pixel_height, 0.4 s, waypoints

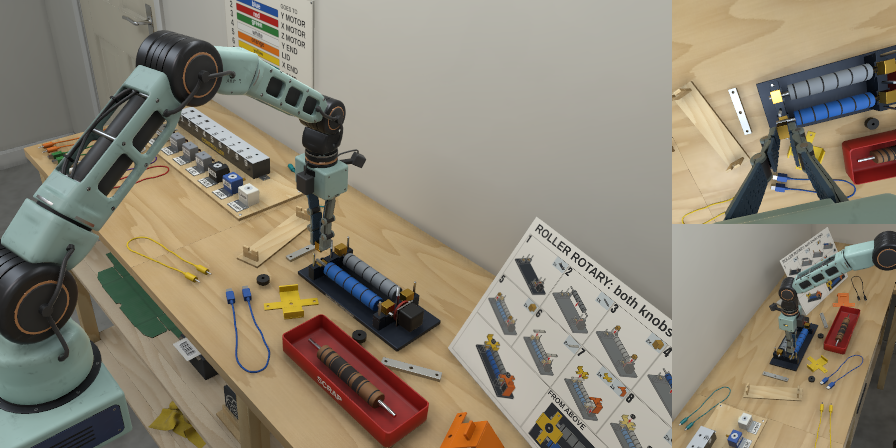R -15 780 1107, 0 100 0, 66 0 -76, 17. Base. Camera 888, 1 56 83, 100 -2 0

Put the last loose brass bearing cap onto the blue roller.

R320247082500501500483 B500500500
